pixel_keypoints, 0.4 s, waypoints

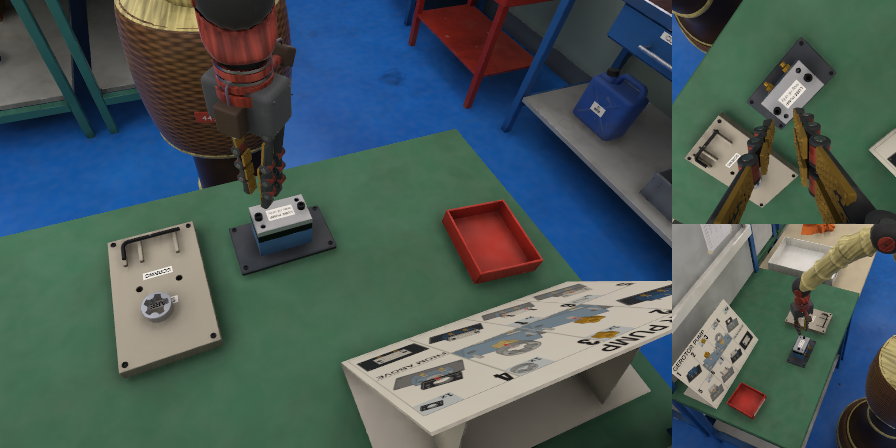R -111 -57 605, -5 61 79, 91 36 -21, 23. Base. Camera 619, 5 -60 -80

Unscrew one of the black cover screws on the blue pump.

R412392599 B500500500
